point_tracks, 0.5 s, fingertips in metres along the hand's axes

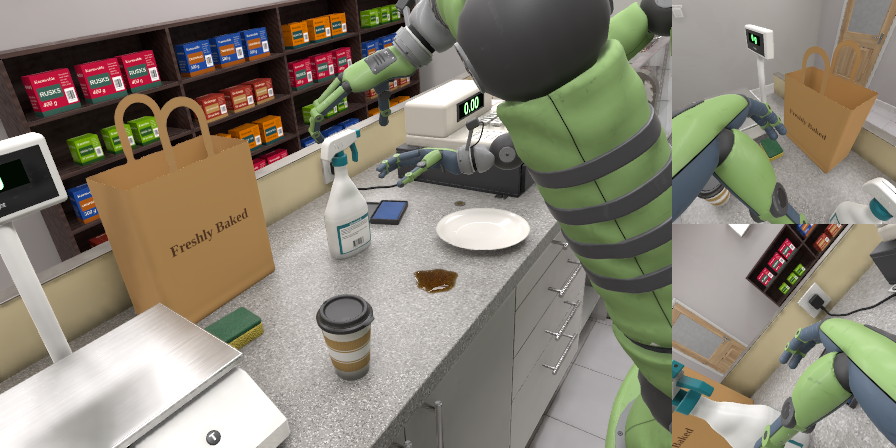R 127 -106 1120, -89 42 -16, -32 -32 89, 94, tips 15 -14 146, 23 95 144, 6 96 144. L 27 -164 839, -20 59 79, 88 -25 40, 112, tips 15 22 142, 23 -104 144, 6 -105 144. Camera 558, -13 -89 -44
0: (437.9, 154.0, 1.140)
1: (403.1, 181.8, 1.069)
2: (381.7, 169.7, 1.171)
3 thumb: (0.015, -0.014, 0.146)
4 index: (0.023, 0.095, 0.144)
5 middle: (0.006, 0.096, 0.144)
10: (369.1, 65.0, 0.744)
11: (384.3, 118.4, 0.865)
12: (316.1, 131.7, 0.812)
13 thumb: (0.015, 0.022, 0.142)
14 index: (0.023, -0.104, 0.144)
15 middle: (0.006, -0.105, 0.144)

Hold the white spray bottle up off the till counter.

0: (421.2, 169.9, 1.135)
1: (383.2, 196.9, 1.065)
2: (364.0, 180.1, 1.165)
10: (381.1, 61.5, 0.771)
11: (386.0, 112.9, 0.896)
12: (321.3, 119.1, 0.836)
